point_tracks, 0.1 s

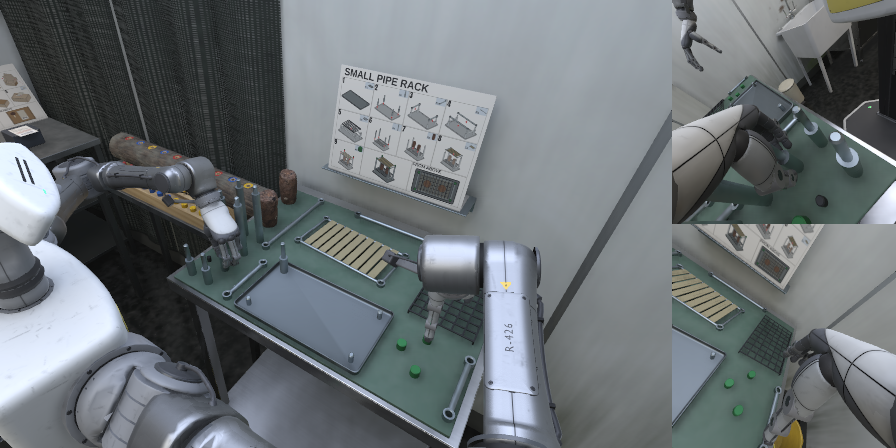R 193 161 700, -5 80 60, 61 -45 65, 104, tips 9 -10 133, 25 112 135, 7 113 135, -11 113 131. L -300 90 1015, -4 80 60, -70 -45 55, 33, tips 15 -26 134, 26 -75 135, 6 -76 135, -11 -43 71. Base. Camera 745, 4 -80 -60
0: (454.9, 262.1, 0.628)
1: (424.4, 331.6, 0.660)
2: (453.4, 291.0, 0.740)
3: (0.009, -0.010, 0.133)
4: (0.025, 0.112, 0.135)
5: (0.007, 0.113, 0.135)
6: (-0.011, 0.113, 0.131)
10: (216.2, 220.8, 0.943)
11: (217.6, 252.0, 1.030)
12: (228.1, 261.8, 1.000)
13: (0.015, -0.026, 0.134)
14: (0.026, -0.075, 0.135)
15: (0.006, -0.076, 0.135)
16: (-0.011, -0.043, 0.071)
base: (0.000, 0.000, 0.000)

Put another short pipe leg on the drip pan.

0: (454.8, 262.0, 0.628)
1: (424.3, 331.6, 0.660)
2: (453.3, 291.0, 0.740)
10: (216.2, 220.6, 0.943)
11: (218.1, 252.3, 1.028)
12: (227.6, 261.1, 1.002)
13: (0.016, -0.030, 0.134)
14: (0.026, -0.070, 0.135)
15: (0.006, -0.072, 0.135)
